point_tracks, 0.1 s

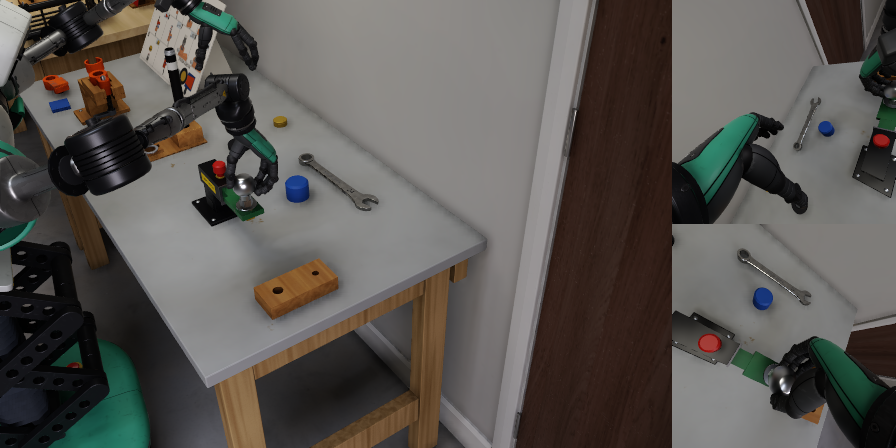R -186 -81 1415, -35 85 40, 82 7 57, 40, tips 13 19 124, 20 73 125, 4 74 125, -12 69 121, -27 71 109. L -240 -347 1532, 4 80 60, -100 1 6, 96, tips 15 12 123, 21 -106 124, 4 -106 125, -13 -107 122, -28 -104 102. Base. Camera 946, -4 -79 -61
0: (261.1, 128.9, 1.367)
1: (229.4, 181.1, 1.397)
2: (255.9, 184.1, 1.432)
3: (0.013, 0.019, 0.124)
4: (0.020, 0.073, 0.125)
5: (0.004, 0.074, 0.125)
6: (-0.012, 0.069, 0.121)
7: (-0.027, 0.071, 0.109)
10: (216.8, 9.9, 1.460)
11: (198.6, 64.4, 1.536)
12: (251.1, 63.2, 1.529)
13: (0.015, 0.012, 0.123)
14: (0.021, -0.106, 0.124)
15: (0.004, -0.106, 0.125)
16: (-0.013, -0.107, 0.122)
17: (-0.028, -0.104, 0.102)
base: (0.000, 0.000, 0.000)

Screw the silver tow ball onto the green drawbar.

0: (263.1, 134.5, 1.349)
1: (232.9, 178.0, 1.413)
2: (254.2, 185.7, 1.422)
3: (0.020, 0.037, 0.120)
4: (0.021, 0.066, 0.124)
5: (0.004, 0.070, 0.125)
10: (216.8, 10.0, 1.461)
11: (198.6, 64.4, 1.537)
12: (251.1, 63.2, 1.530)
